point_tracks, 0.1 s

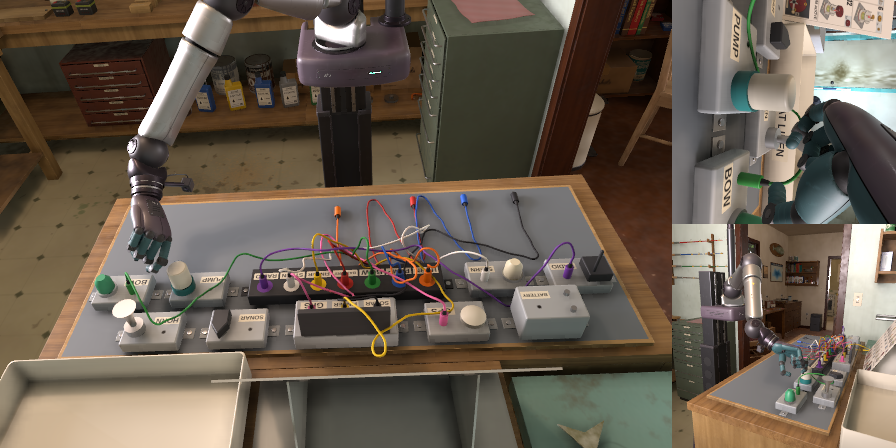R -389 84 995, -44 89 11, 69 41 -59, 22, tips 16 21 110, 16 73 110, 7 42 71, -10 42 62, -21 40 57. Base. Camera 1708, -6 -73 -68
0: (163.9, 211.5, 0.982)
1: (135.0, 260.5, 1.008)
2: (144.6, 270.3, 0.983)
3: (0.016, 0.021, 0.110)
4: (0.016, 0.073, 0.110)
5: (0.007, 0.042, 0.071)
6: (-0.010, 0.042, 0.062)
7: (-0.021, 0.040, 0.057)
base: (0.000, 0.000, 0.000)

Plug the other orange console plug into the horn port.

0: (176.1, 190.0, 0.958)
1: (161.4, 238.9, 1.018)
2: (174.9, 251.2, 0.987)
3: (0.015, 0.013, 0.109)
4: (0.015, 0.081, 0.110)
5: (0.007, 0.044, 0.075)
6: (-0.010, 0.042, 0.064)
7: (-0.021, 0.040, 0.059)
